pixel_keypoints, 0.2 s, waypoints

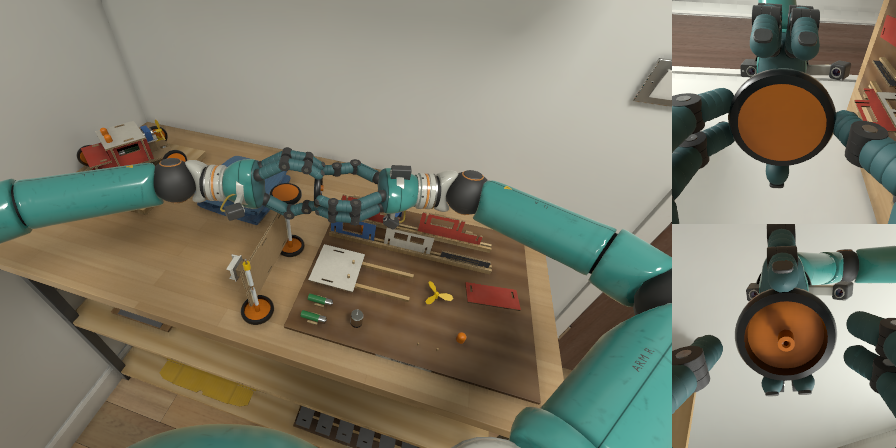R -15 -61 586, -100 -4 0, -3 71 -70, 76, tips 0 -47 145, 12 46 146, -12 46 147. L -36 -59 587, 100 5 -1, -3 71 71, 58, tips 0 38 145, 12 -37 146, -12 -37 146. Base. Camera 621, 3 -71 -71

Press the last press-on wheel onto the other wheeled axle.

R582450508512419511511476506t500498500i500502500m500502500 L396433490466469490469428504t500485497i500512498m500511498 B500499500
